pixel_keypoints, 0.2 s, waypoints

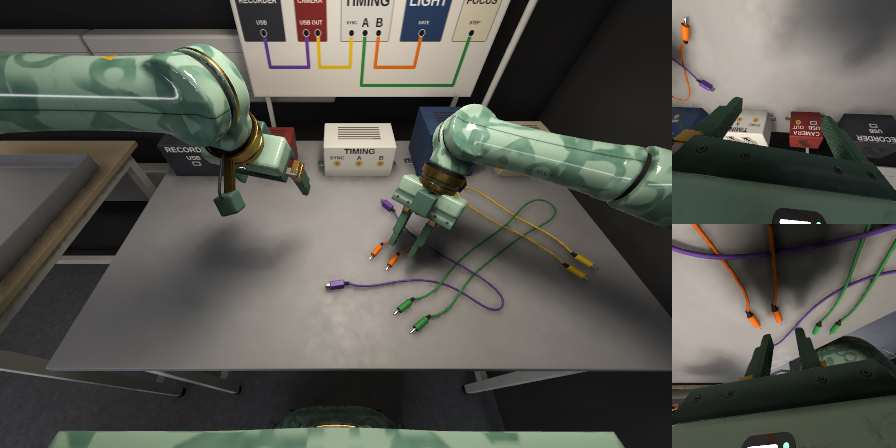R 129 39 479, -34 84 43, 77 51 -39, 32. L -112 -75 446, 10 23 97, -97 -21 15, 110. Base. Head 0 52. Camera 463, 0 -61 -79

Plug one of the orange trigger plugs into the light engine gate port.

R594458541554528537576549538 L405382501404426501471446500 B500500500 E499500
